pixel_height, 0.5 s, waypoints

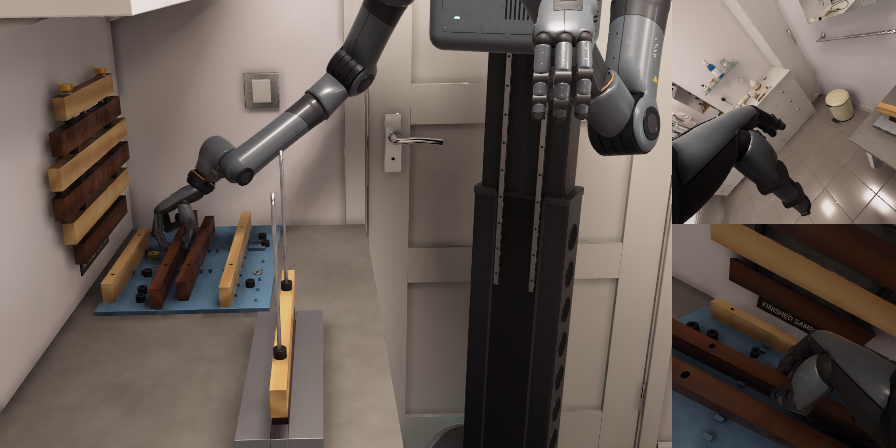R -365 572 1511, 0 97 -24, -100 0 -2, 16, tips 16 26 123, 25 59 124, 6 59 124, -13 41 58. L 262 163 918, 0 100 0, 23 0 97, 96, tips 17 13 122, 29 -106 123, 6 -107 125, -18 -107 121. Camera 627, -1 33 94, 100 2 0

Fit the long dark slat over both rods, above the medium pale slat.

R174213138500499499485t503527491i499486495m500487494r500500500 L548100464500499500500
